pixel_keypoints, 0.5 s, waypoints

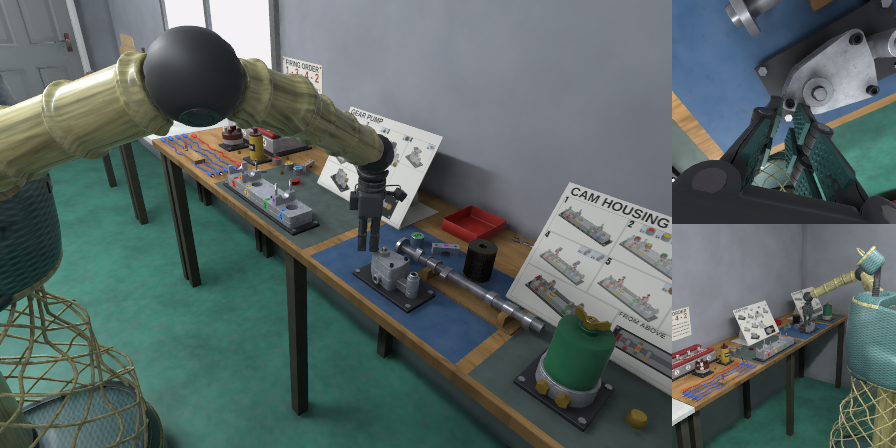R 79 44 1034, -2 86 50, -9 50 -86, 15. Base. Camera 641, 2 -87 -49

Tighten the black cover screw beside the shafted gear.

R534461496530521497532532497 B500500500
